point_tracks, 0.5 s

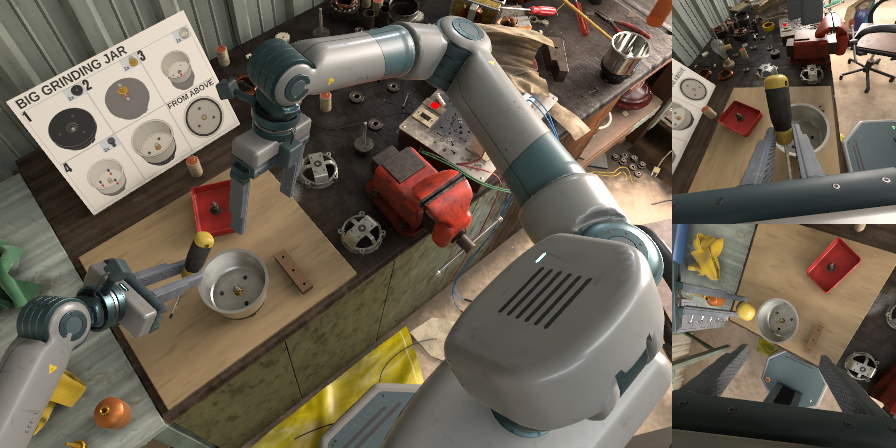R -122 -30 891, -19 66 72, 58 -52 63, 113. L -263 88 936, 45 -18 88, 77 58 -28, 26. Base. Camera 1080, 0 -48 -88
0: (269.8, 150.9, 0.804)
1: (235.2, 225.7, 0.849)
2: (287.7, 186.3, 0.933)
10: (134.2, 292.2, 0.831)
11: (196.0, 280.4, 0.930)
12: (178.2, 264.7, 0.943)
base: (0.000, 0.000, 0.000)

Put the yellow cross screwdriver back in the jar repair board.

0: (340.1, 111.6, 0.827)
1: (310.9, 185.7, 0.898)
2: (361.6, 134.1, 0.961)
10: (128.2, 238.7, 0.897)
11: (162.7, 260.7, 1.007)
12: (156.9, 253.1, 1.013)
